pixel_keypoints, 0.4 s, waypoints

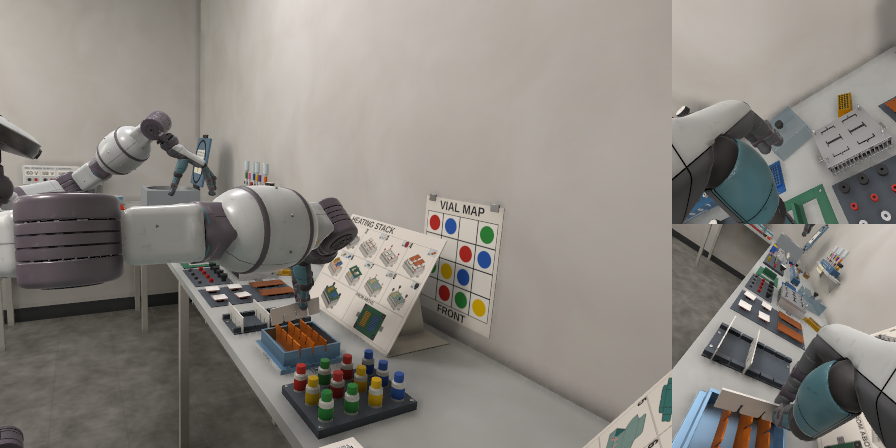R -78 175 1029, -6 94 32, -30 -33 90, 0, tips 21 49 153, 25 66 155, 9 55 79. L -513 -118 1593, -5 99 16, -84 4 -55, 119, tips 22 14 152, 30 -130 154, 6 -130 154. Base. Camera 458, 5 -99 -16

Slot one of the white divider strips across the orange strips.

R467545504465620499464614499t503512497i502488496m500500500 L357399500 B500500500
